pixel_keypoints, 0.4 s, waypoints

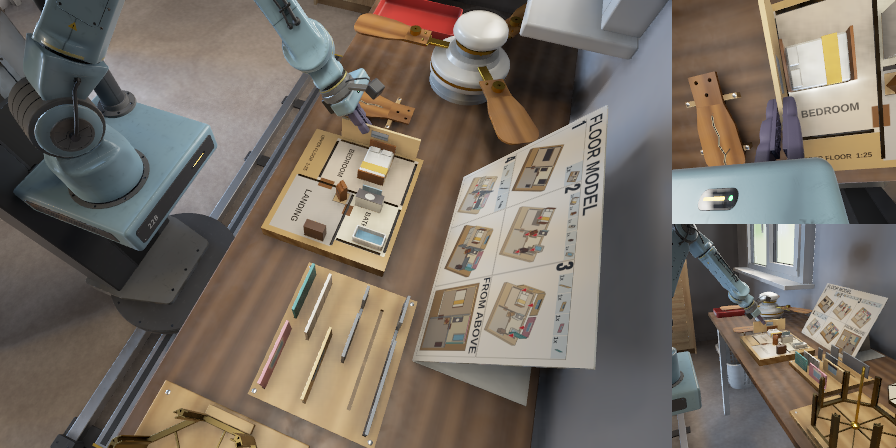R 59 -206 802, 56 58 59, -37 81 -45, 4. Base. Camera 688, 0 -50 -87

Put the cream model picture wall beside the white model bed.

R495289508528352506525361509 B500500500
